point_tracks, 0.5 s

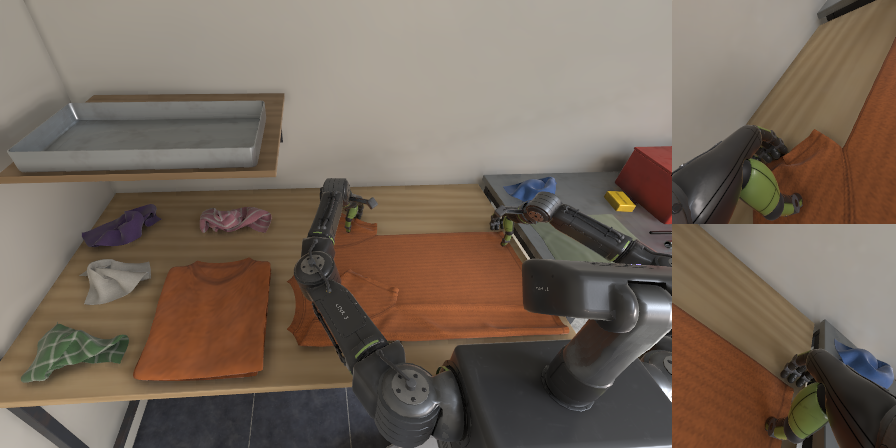R 523 33 1151, -2 75 66, -6 -66 75, 58, tips 15 10 124, 21 83 125, 4 83 125, -13 84 122, -28 85 109. L 57 -6 1187, -1 75 66, -42 60 -68, 60, tips 15 -10 124, 21 -85 125, 4 -84 125, -13 -84 122, -27 -87 109. Base. Camera 777, 1 -76 -65
0: (510.5, 204.0, 1.072)
1: (502.9, 241.9, 1.122)
2: (493.1, 225.3, 1.180)
3: (0.015, 0.010, 0.124)
4: (0.021, 0.083, 0.125)
5: (0.004, 0.083, 0.125)
6: (-0.013, 0.084, 0.122)
7: (-0.028, 0.085, 0.109)
10: (353.8, 192.0, 1.108)
11: (347.4, 228.5, 1.160)
12: (356.8, 214.2, 1.214)
13: (0.015, -0.010, 0.124)
14: (0.021, -0.085, 0.125)
15: (0.004, -0.084, 0.125)
16: (-0.013, -0.084, 0.122)
17: (-0.027, -0.087, 0.109)
base: (0.000, 0.000, 0.000)

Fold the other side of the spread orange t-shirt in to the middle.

0: (510.3, 204.8, 1.074)
1: (502.4, 242.1, 1.125)
2: (493.2, 226.4, 1.181)
3: (0.015, 0.011, 0.124)
4: (0.021, 0.082, 0.125)
6: (-0.013, 0.081, 0.122)
7: (-0.028, 0.082, 0.109)
10: (353.7, 192.7, 1.110)
11: (348.1, 228.0, 1.167)
12: (355.9, 216.0, 1.212)
13: (0.016, -0.021, 0.124)
14: (0.021, -0.080, 0.125)
15: (0.004, -0.082, 0.125)
16: (-0.013, -0.079, 0.122)
17: (-0.027, -0.081, 0.109)
